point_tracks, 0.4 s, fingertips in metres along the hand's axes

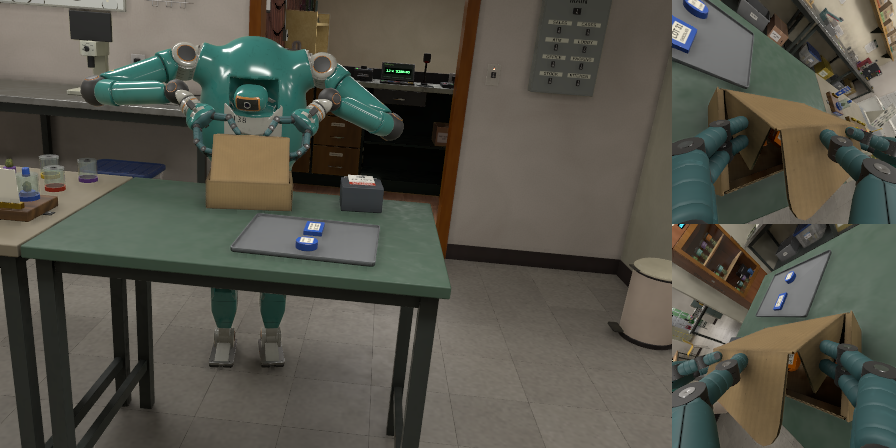R -323 -237 1720, 66 68 -32, -75 65 -14, 78, tips 0 -49 146, 12 47 147, -12 47 147. L -161 -232 1739, -61 65 -46, -72 -70 -4, 78, tips 0 48 145, 12 -47 146, -12 -47 147. Base. Camera 1334, 7 -95 -32
0: (198.1, 114.5, 1.758)
1: (235.6, 129.8, 1.727)
2: (209.1, 151.5, 1.713)
3 thumb: (0.000, -0.049, 0.146)
4 index: (0.012, 0.047, 0.147)
5 middle: (-0.012, 0.047, 0.147)
10: (305.4, 119.8, 1.795)
11: (267.3, 131.3, 1.737)
12: (291.6, 155.1, 1.741)
13 thumb: (0.000, 0.048, 0.145)
14 index: (0.012, -0.047, 0.146)
15 middle: (-0.012, -0.047, 0.147)
base: (0.000, 0.000, 0.000)

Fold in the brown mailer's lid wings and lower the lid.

0: (196.2, 121.9, 1.775)
1: (234.6, 137.0, 1.752)
2: (209.1, 156.9, 1.726)
3 thumb: (0.000, -0.048, 0.145)
5 middle: (-0.012, 0.044, 0.147)
10: (307.0, 127.1, 1.814)
11: (268.2, 138.4, 1.764)
12: (291.8, 160.4, 1.755)
13 thumb: (0.000, 0.049, 0.145)
15 middle: (-0.012, -0.044, 0.147)
